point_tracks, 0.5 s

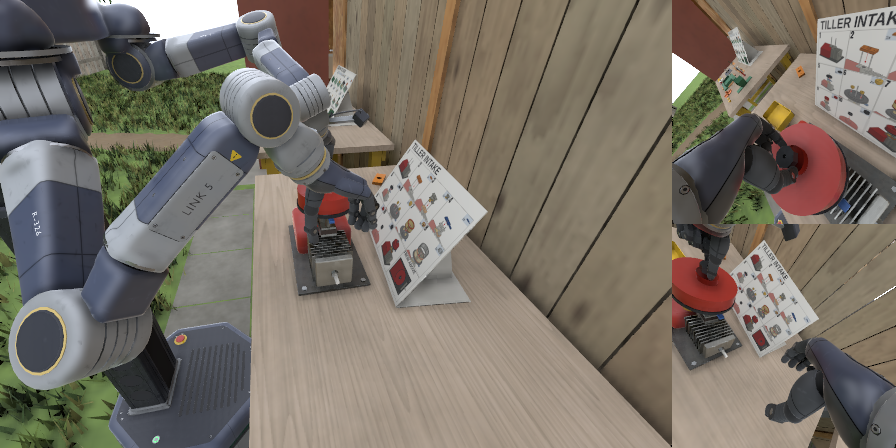R -1 6 494, -2 83 56, 80 -33 51, 68, tips 15 5 124, 21 88 125, 4 88 125, -13 89 121, -28 91 109. L -26 -126 769, -1 83 56, -13 56 -82, 19, tips 16 -24 124, 14 -71 126, 7 -45 63, -10 -42 56, -22 -42 51. Base. Camera 606, 1 -83 -56
0: (335.5, 157.7, 0.427)
1: (312.0, 236.1, 0.472)
2: (354.6, 218.3, 0.517)
3: (0.015, 0.005, 0.124)
4: (0.021, 0.088, 0.125)
5: (0.004, 0.088, 0.125)
6: (-0.013, 0.089, 0.121)
7: (-0.028, 0.091, 0.109)
10: (324.5, 126.7, 0.701)
11: (323.6, 177.1, 0.753)
12: (326.0, 170.6, 0.785)
13: (0.016, -0.024, 0.124)
14: (0.014, -0.071, 0.126)
15: (0.007, -0.045, 0.063)
16: (-0.010, -0.042, 0.056)
17: (-0.022, -0.042, 0.051)
base: (0.000, 0.000, 0.000)

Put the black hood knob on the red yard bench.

0: (335.4, 157.4, 0.427)
1: (311.9, 235.8, 0.472)
2: (354.5, 218.1, 0.517)
4: (0.021, 0.087, 0.125)
10: (324.5, 126.3, 0.701)
11: (316.2, 174.5, 0.763)
12: (333.4, 172.5, 0.774)
13: (0.016, -0.019, 0.124)
14: (0.015, -0.074, 0.126)
15: (0.007, -0.044, 0.069)
16: (-0.010, -0.041, 0.062)
17: (-0.022, -0.041, 0.054)
